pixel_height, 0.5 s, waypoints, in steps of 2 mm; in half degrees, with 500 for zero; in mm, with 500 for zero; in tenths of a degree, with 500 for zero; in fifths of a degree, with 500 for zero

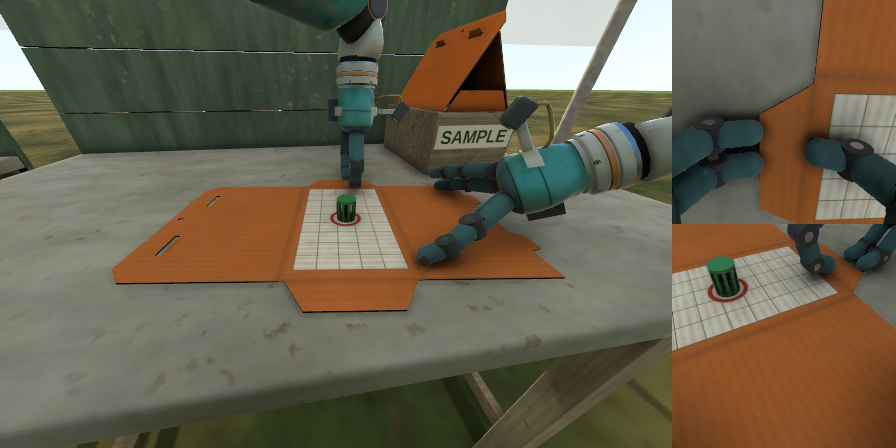R 118 141 267, -77 52 37, 40 -4 91, 126, tips 0 -102 125, 12 102 129, -12 103 128. L 29 148 380, -1 100 -7, 1 -7 -100, 25, tips 0 22 129, 12 -21 130, -12 -21 130. Base. Head 0 32. Camera 968, 0 52 85, 100 0 0

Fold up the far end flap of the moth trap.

R421216407499503499500t500504503i500500500m500499500 L352178417499501501490t500500501i500503500m500501501 B500500500
